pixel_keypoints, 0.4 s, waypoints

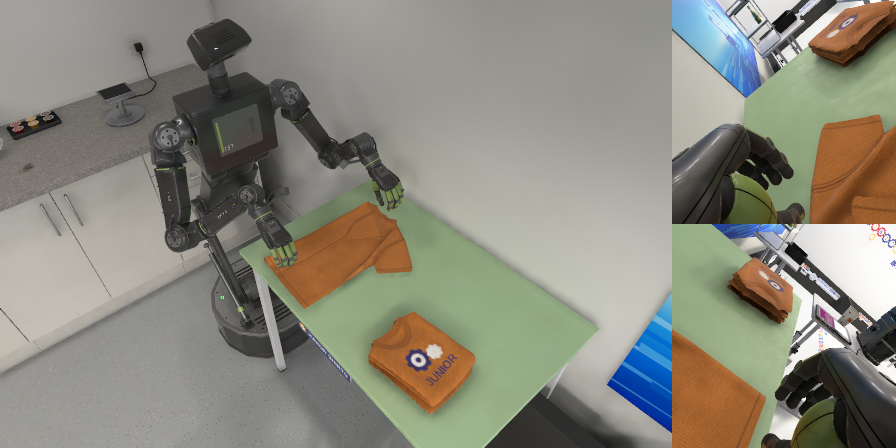R -151 104 1455, 16 82 55, 59 37 -72, 34, tips 15 23 124, 21 72 125, 4 71 125, -12 70 122, -28 73 110. L 171 -66 1605, 17 82 55, -59 -36 72, 26, tips 16 -29 123, 21 -69 125, 4 -71 125, -12 -71 121, -28 -73 109. Base. Camera 1986, -4 -73 -68

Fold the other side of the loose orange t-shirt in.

R450522490456563486459569502t502516496i500491499m500495499r500501500l500500500 L552448474549488480561498476t499505502i500499501m500500500r500500500l500500500 B499500500
